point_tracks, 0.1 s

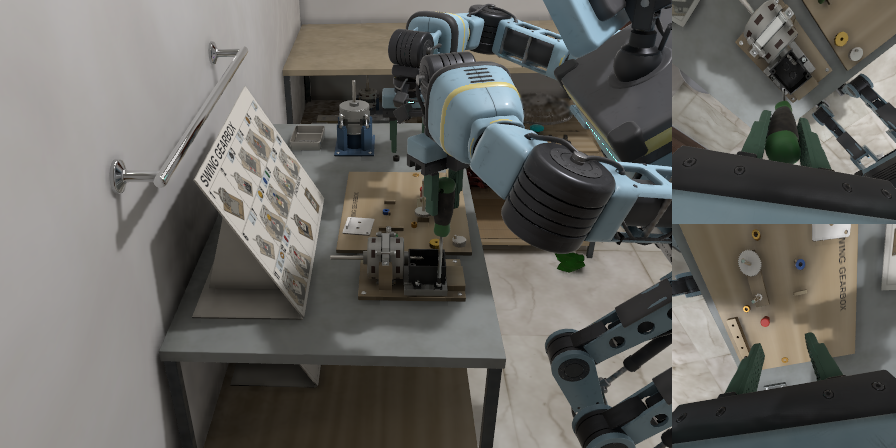R 154 -165 1437, 3 86 51, -100 -1 8, 52. L 171 -33 1091, 4 86 51, 86 -29 42, 33. Base. Camera 721, -3 -86 -51
0: (409.2, 90.6, 1.375)
1: (425.0, 145.0, 1.434)
2: (391.0, 145.0, 1.439)
10: (444.6, 132.7, 1.030)
11: (454.5, 197.7, 1.102)
12: (428.4, 206.7, 1.080)
base: (0.000, 0.000, 0.000)

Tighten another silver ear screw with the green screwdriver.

0: (409.1, 90.5, 1.375)
1: (425.0, 144.9, 1.433)
2: (390.9, 145.0, 1.439)
10: (444.6, 134.6, 1.031)
11: (447.6, 203.7, 1.092)
12: (435.2, 204.2, 1.092)
